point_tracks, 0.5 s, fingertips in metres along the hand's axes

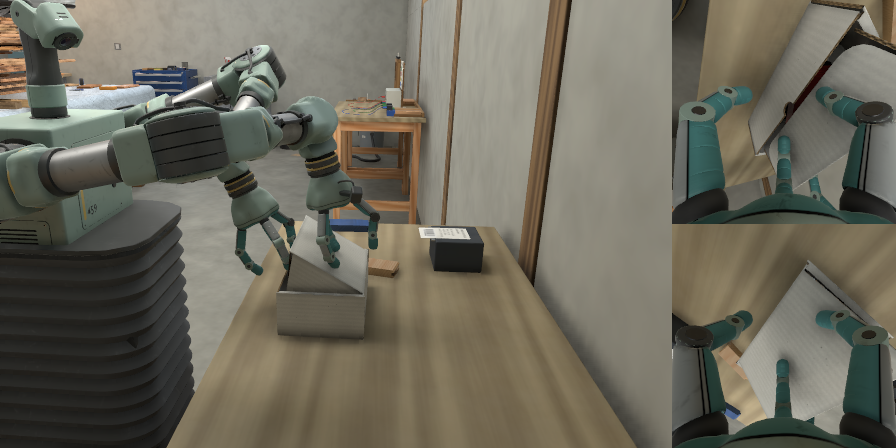R 20 46 1009, 26 92 29, -96 26 6, 79, tips 0 -48 147, 42 24 147, -41 22 146. L -110 69 1070, 42 87 25, 52 -46 72, 80, tips 0 48 146, 42 -24 146, -42 -24 147. Base. Camera 503, 1 -95 -31
0: (328.3, 187.0, 0.975)
1: (371.8, 241.2, 1.006)
2: (319.9, 254.8, 1.012)
3 thumb: (0.000, -0.048, 0.147)
4 index: (0.042, 0.024, 0.147)
5 middle: (-0.041, 0.022, 0.146)
10: (250.8, 204.4, 1.039)
11: (293.5, 246.0, 1.106)
12: (262.9, 271.8, 1.034)
13 thumb: (0.000, 0.048, 0.146)
14 index: (0.042, -0.024, 0.146)
15 middle: (-0.042, -0.024, 0.147)
base: (0.000, 0.000, 0.000)

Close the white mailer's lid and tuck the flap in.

0: (326.3, 192.1, 0.977)
1: (370.0, 246.0, 1.008)
2: (317.4, 259.8, 1.014)
5 middle: (-0.041, 0.027, 0.147)
10: (249.1, 207.4, 1.042)
11: (291.8, 248.7, 1.109)
12: (260.8, 274.8, 1.036)
13 thumb: (0.000, 0.049, 0.147)
15 middle: (-0.041, -0.024, 0.147)
